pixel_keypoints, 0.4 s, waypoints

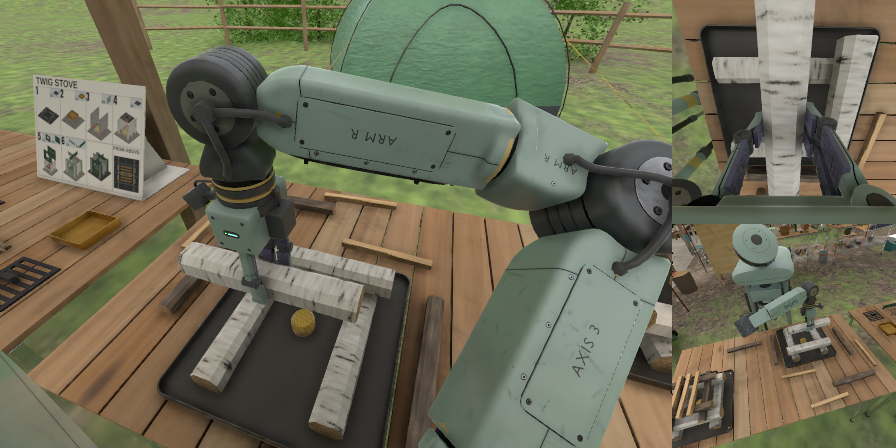R -96 76 403, 0 76 65, 31 -62 72, 44. Base. Camera 458, 0 -77 -64

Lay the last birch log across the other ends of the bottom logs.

R413576362421697389441639386 B500500500
